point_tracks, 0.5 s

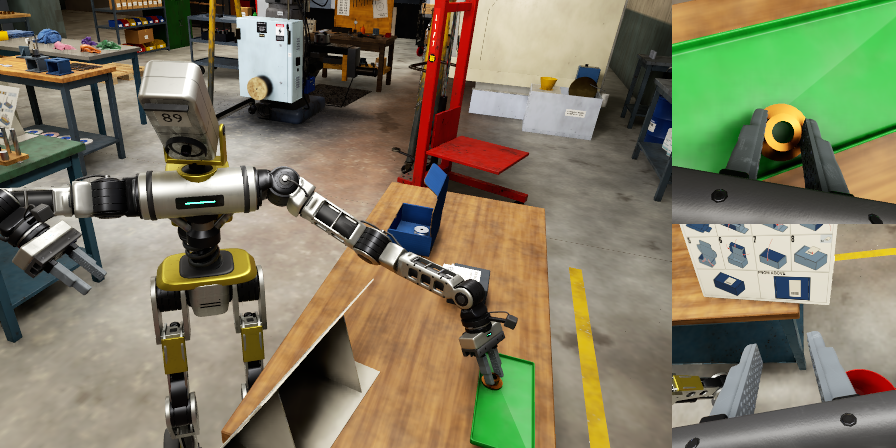R -467 107 931, 73 65 20, -16 45 -88, 40. L 382 367 1181, 31 95 5, -76 28 -59, 29. Base. Camera 887, 4 -88 -47
0: (36.6, 238.5, 0.906)
1: (99.5, 270.7, 0.957)
2: (80.6, 288.2, 0.905)
10: (478.1, 328.0, 1.175)
11: (486.9, 379.3, 1.166)
12: (498.4, 369.9, 1.195)
base: (0.000, 0.000, 0.000)

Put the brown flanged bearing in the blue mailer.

10: (476.5, 312.6, 1.166)
11: (488.9, 361.4, 1.166)
12: (493.6, 357.7, 1.178)
